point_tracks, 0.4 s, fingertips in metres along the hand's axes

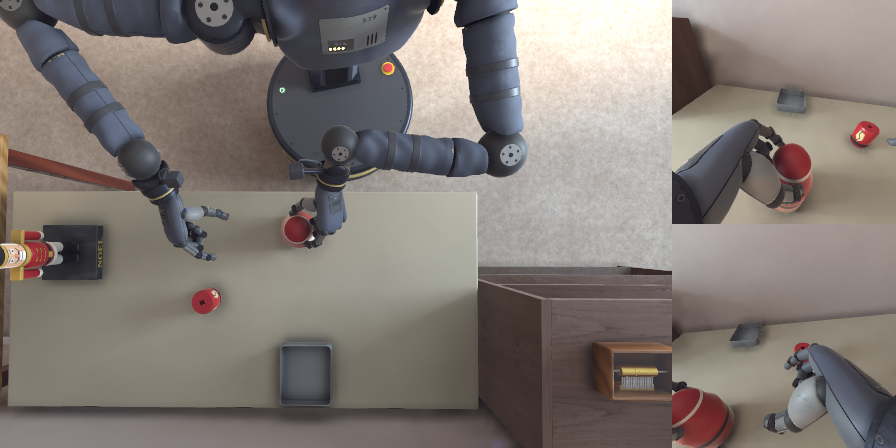R -253 26 955, 66 22 72, -28 96 -3, 50, tips 15 3 125, 15 91 126, 6 44 74, -10 40 66, -21 39 60. L -74 10 977, -58 29 76, -41 -91 4, 38, tips 18 -10 124, 16 -80 125, 6 -45 63, -10 -43 56, -22 -42 51. Base. Camera 1088, -1 -3 -100
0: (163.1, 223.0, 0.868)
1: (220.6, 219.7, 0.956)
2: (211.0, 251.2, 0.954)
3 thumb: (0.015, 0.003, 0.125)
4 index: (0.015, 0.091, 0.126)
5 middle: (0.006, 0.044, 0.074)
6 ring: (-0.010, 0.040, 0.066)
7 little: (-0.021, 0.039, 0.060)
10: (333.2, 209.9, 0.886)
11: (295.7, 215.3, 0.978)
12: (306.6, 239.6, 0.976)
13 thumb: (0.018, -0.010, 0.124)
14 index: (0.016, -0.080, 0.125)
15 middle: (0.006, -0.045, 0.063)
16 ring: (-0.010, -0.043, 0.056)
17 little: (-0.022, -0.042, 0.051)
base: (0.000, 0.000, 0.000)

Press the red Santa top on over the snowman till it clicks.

0: (163.0, 223.9, 0.870)
1: (220.5, 220.4, 0.957)
2: (210.9, 251.8, 0.955)
3 thumb: (0.015, 0.002, 0.125)
10: (332.1, 210.5, 0.888)
11: (296.6, 218.5, 0.981)
12: (304.8, 236.6, 0.979)
13 thumb: (0.016, -0.019, 0.124)
14 index: (0.016, -0.071, 0.125)
16 ring: (-0.010, -0.044, 0.055)
17 little: (-0.021, -0.041, 0.051)
